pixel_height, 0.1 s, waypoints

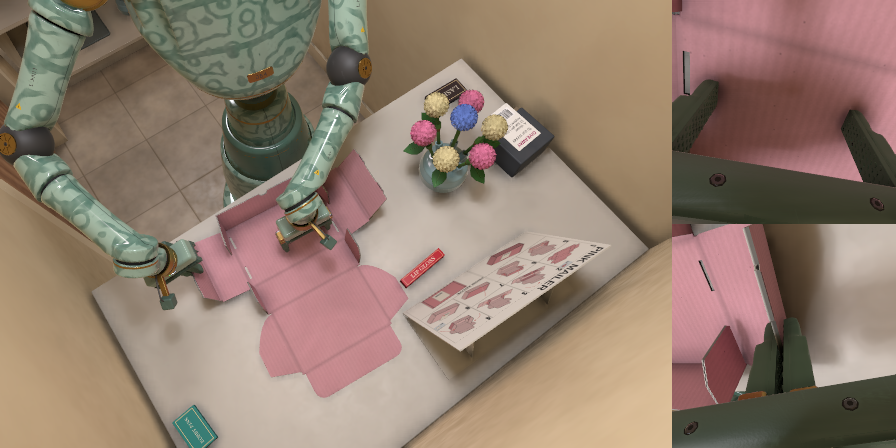R -323 1081 300, 25 96 13, -84 29 -47, 2. L -84 1133 398, 0 100 0, -87 0 -50, 100. Base. Camera 1148, -1 94 35, 100 1 0

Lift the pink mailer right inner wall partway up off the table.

R199267071488500521498 L306235007500500501501 B500500500
